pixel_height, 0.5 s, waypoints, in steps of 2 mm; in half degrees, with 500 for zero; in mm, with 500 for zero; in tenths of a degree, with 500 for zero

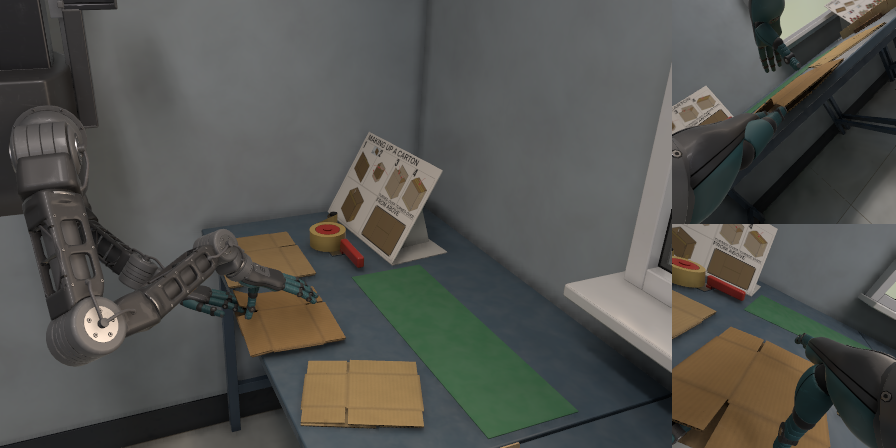R -147 787 1276, 2 99 15, 97 -6 24, 96, tips -1 -5 122, 27 143 96, 5 154 102, -17 145 97. L -308 895 1355, 34 94 1, -94 34 -4, 29, tips 56 -104 75, 27 -143 97, 4 -153 102, -18 -144 99. Base. Camera 1652, 0 41 91, 100 -1 0

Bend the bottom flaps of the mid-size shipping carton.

R257313433503524468500t500500500i500500500m500500499r500500500 L207329373499499506486t500500500i500504504m501503504r500503502
